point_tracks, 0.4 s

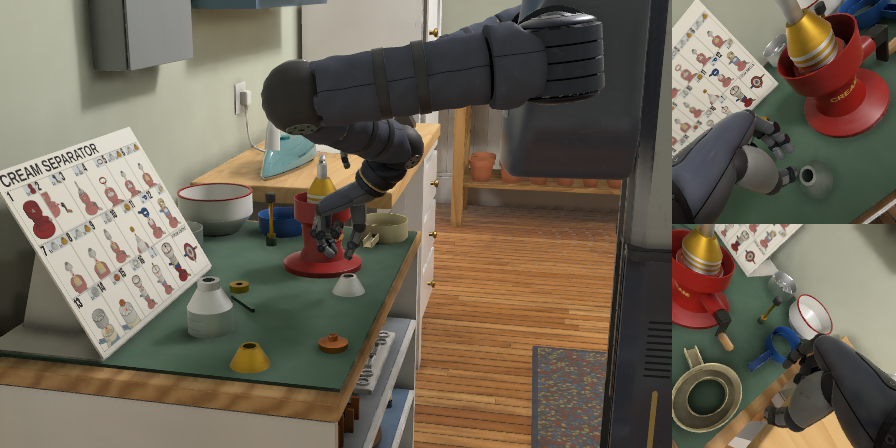R 58 -133 1783, 1 96 28, -98 7 -21, 36, tips 15 12 124, 15 82 125, 7 44 75, -10 40 65, -22 39 59. L 7 46 1444, -4 96 28, 92 14 -36, 15, tips 15 -32 125, 24 -62 125, 6 -61 125, -10 -40 66, -22 -39 59. Base. Camera 517, 0 -96 -27
0: (362.0, 104.8, 1.750)
1: (374.5, 160.3, 1.789)
2: (349.2, 161.6, 1.777)
3: (0.015, 0.012, 0.124)
4: (0.015, 0.082, 0.125)
5: (0.007, 0.044, 0.075)
6: (-0.010, 0.040, 0.065)
7: (-0.022, 0.039, 0.059)
10: (341.6, 182.1, 1.410)
11: (348.2, 251.0, 1.438)
12: (329.8, 248.0, 1.450)
13: (0.015, -0.032, 0.125)
14: (0.024, -0.062, 0.125)
15: (0.006, -0.061, 0.125)
16: (-0.010, -0.040, 0.066)
17: (-0.022, -0.039, 0.059)
base: (0.000, 0.000, 0.000)

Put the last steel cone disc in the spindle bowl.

0: (362.3, 104.8, 1.748)
1: (374.8, 160.4, 1.787)
2: (349.6, 161.7, 1.776)
5: (0.007, 0.043, 0.074)
6: (-0.010, 0.040, 0.066)
7: (-0.021, 0.039, 0.059)
10: (341.6, 183.2, 1.413)
11: (348.1, 252.0, 1.441)
12: (329.9, 249.0, 1.453)
17: (-0.021, -0.039, 0.059)
